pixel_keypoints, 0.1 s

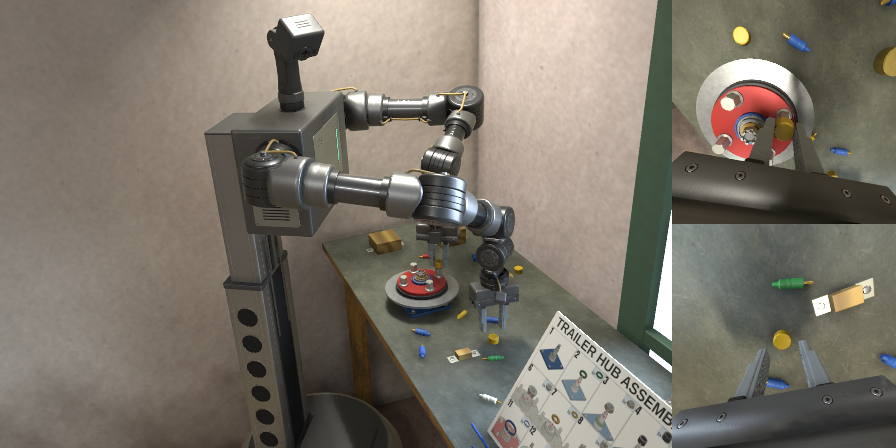R 390 252 1559, 8 90 43, -98 14 -12, 39. L 284 104 1726, 9 90 42, 94 7 -35, 24. Base. Camera 971, -9 -90 -43

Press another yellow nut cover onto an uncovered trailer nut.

R657590501666649501644655501 L600496500607556501594553499 B500500500
